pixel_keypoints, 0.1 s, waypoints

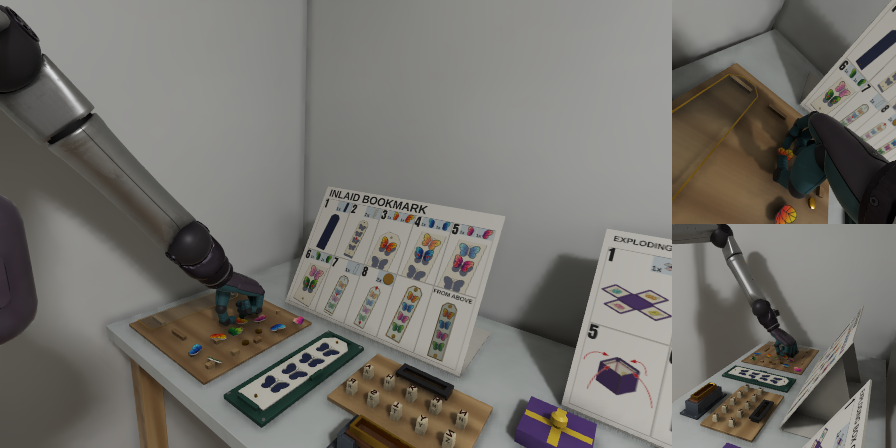R -204 208 796, -4 96 26, 61 -18 77, 3, tips 18 33 106, 19 59 108, 7 44 71, -10 40 63, -21 39 57. Base. Camera 423, 4 -96 -26

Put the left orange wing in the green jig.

R401551491400633495406629489t501503499i500498499m500500496r500501497l500501498 B500499500
